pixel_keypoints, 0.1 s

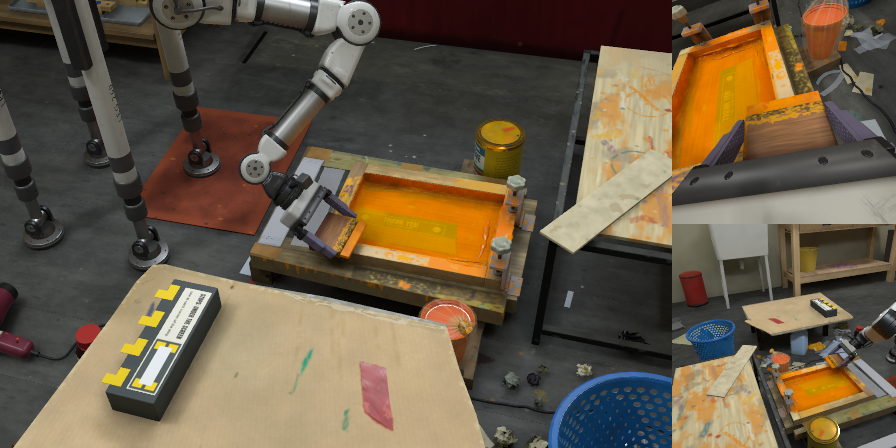R 9 20 1742, 79 60 14, -37 65 -66, 107. Base. Camera 1359, -5 -73 -68

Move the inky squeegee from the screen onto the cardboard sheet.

R457451492513477490493530495 B500500500
